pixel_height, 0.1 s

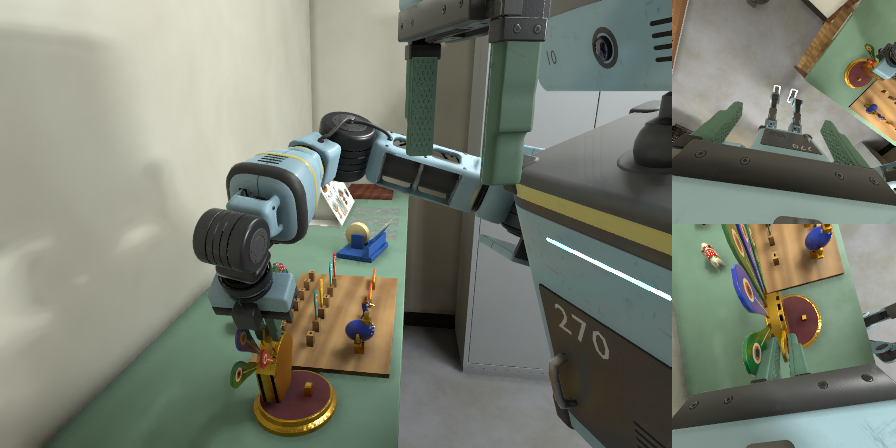R -108 352 612, 9 87 48, 98 0 -18, 13. L 79 39 306, 0 100 0, -20 0 98, 110. Base. Camera 525, 0 28 96, 100 1 0

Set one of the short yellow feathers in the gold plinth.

R267330173500500500505
